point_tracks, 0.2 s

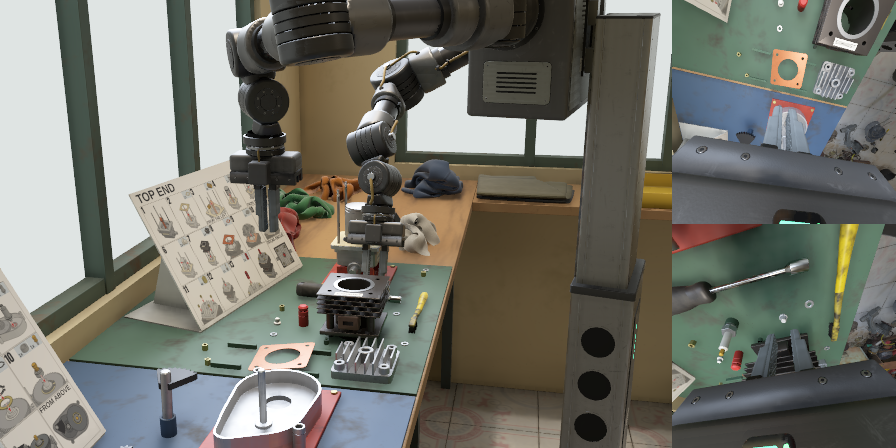R 77 116 1595, -7 100 -6, 97 5 -22, 20. L -113 0 1315, 2 96 28, 97 5 -22, 7. Base. Camera 1435, -1 -96 -28
0: (376.4, 221.4, 1.602)
1: (362.9, 279.4, 1.600)
2: (382.3, 280.8, 1.591)
10: (264.5, 152.5, 1.281)
11: (275.4, 223.3, 1.312)
12: (259.8, 222.5, 1.318)
base: (0.000, 0.000, 0.000)

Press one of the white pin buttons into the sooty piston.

0: (376.0, 233.0, 1.600)
1: (362.5, 291.1, 1.598)
2: (381.9, 292.5, 1.589)
10: (264.5, 152.6, 1.280)
11: (275.8, 223.4, 1.311)
12: (259.4, 222.6, 1.318)
